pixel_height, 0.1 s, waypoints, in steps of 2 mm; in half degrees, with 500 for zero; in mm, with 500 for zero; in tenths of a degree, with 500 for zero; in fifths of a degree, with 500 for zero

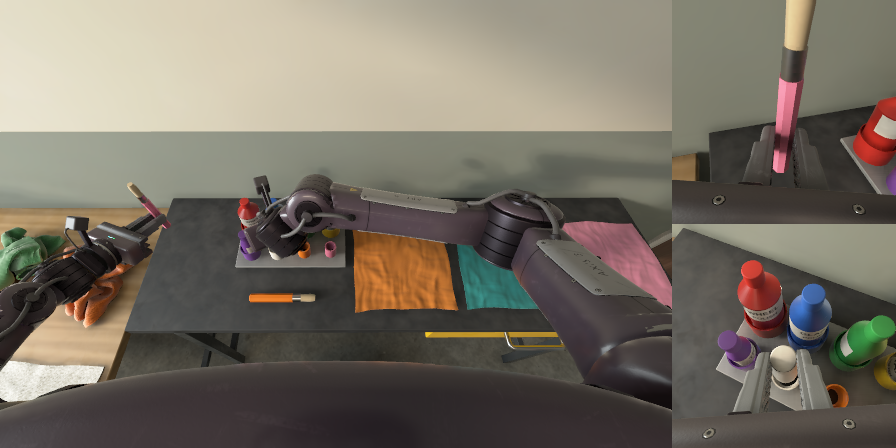R -149 571 355, -31 79 53, 87 0 50, 22. L -419 574 380, 32 34 88, 94 0 -34, 15. Base. Head 0 57. Camera 1568, 0 84 54, 100 0 0

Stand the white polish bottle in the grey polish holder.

R270228496500500500494 L155217497500500500495 B500500500 E505499
